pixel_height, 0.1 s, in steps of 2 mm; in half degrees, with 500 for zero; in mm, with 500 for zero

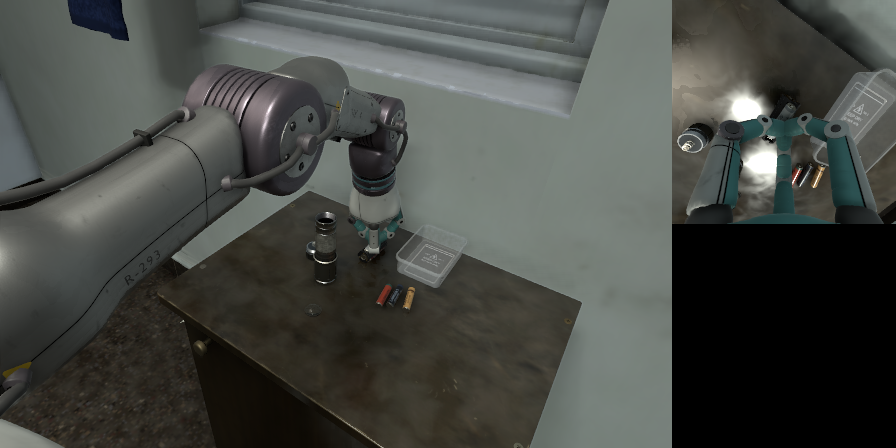R 74 435 559, 11 98 19, 81 2 -59, 0, tips 0 -4 111, 5 3 111, -5 3 111. Camera 1060, 1 58 81, 100 -2 0

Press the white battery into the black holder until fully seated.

R374243311499500500515t500515487i482489481m519488480
